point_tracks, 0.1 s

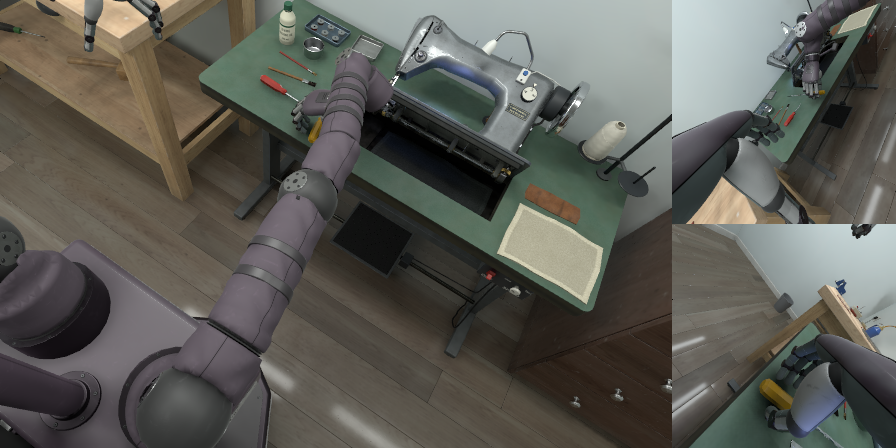R -59 -247 1125, -14 32 94, -94 -34 -2, 40, tips 15 14 139, 21 69 140, 4 69 140, -13 70 136, -27 72 121. L -434 -377 856, -14 48 87, -87 37 -34, 114, tips 15 25 137, 21 -109 140, 4 -110 141, -13 -110 136, -28 -109 119. Camera 1646, 14 -48 -87
0: (317.8, 104.5, 1.013)
1: (323.6, 134.7, 1.126)
2: (302.7, 127.0, 1.124)
3: (0.015, 0.014, 0.139)
4: (0.021, 0.069, 0.140)
5: (0.004, 0.069, 0.140)
6: (-0.013, 0.070, 0.136)
7: (-0.027, 0.072, 0.121)
10: (102.2, -19.2, 0.752)
11: (87.3, 45.7, 0.833)
12: (155.7, 31.3, 0.879)
13: (0.015, 0.025, 0.137)
14: (0.021, -0.109, 0.140)
15: (0.004, -0.110, 0.141)
16: (-0.013, -0.110, 0.136)
17: (-0.028, -0.109, 0.119)

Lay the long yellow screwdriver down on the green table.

0: (317.4, 106.1, 1.017)
1: (323.3, 136.0, 1.130)
2: (302.4, 128.3, 1.128)
3: (0.016, 0.014, 0.139)
5: (0.004, 0.070, 0.140)
10: (102.2, -19.2, 0.752)
11: (87.3, 45.7, 0.833)
12: (155.6, 31.4, 0.879)
13: (0.015, 0.025, 0.138)
14: (0.021, -0.110, 0.140)
17: (-0.028, -0.111, 0.118)
